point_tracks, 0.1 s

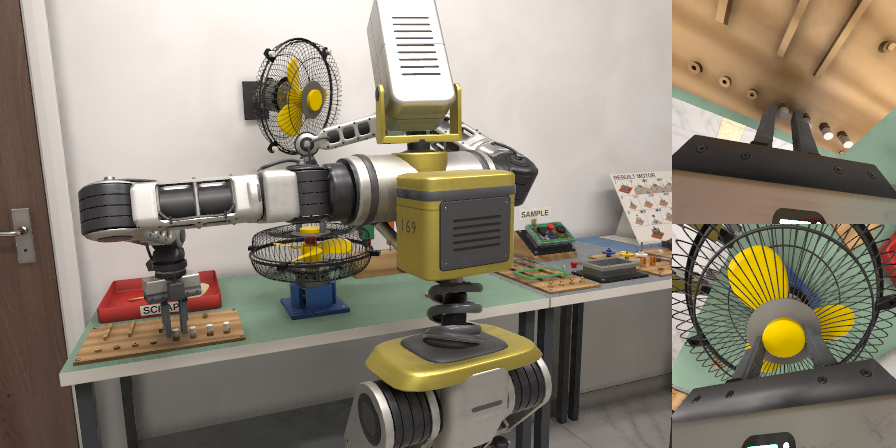R -65 8 1201, 4 99 16, -95 -2 32, 54. L -348 229 1023, 4 99 15, 85 -11 51, 22. Base. Camera 407, -4 -99 -16
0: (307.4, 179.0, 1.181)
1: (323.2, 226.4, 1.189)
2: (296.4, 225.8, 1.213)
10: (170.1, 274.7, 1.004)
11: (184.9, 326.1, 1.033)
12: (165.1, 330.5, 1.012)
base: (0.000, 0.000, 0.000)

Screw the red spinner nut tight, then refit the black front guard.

0: (307.5, 184.2, 1.183)
1: (321.8, 231.3, 1.192)
2: (298.6, 230.9, 1.213)
10: (169.5, 274.6, 1.005)
11: (184.4, 325.9, 1.035)
12: (164.6, 330.3, 1.013)
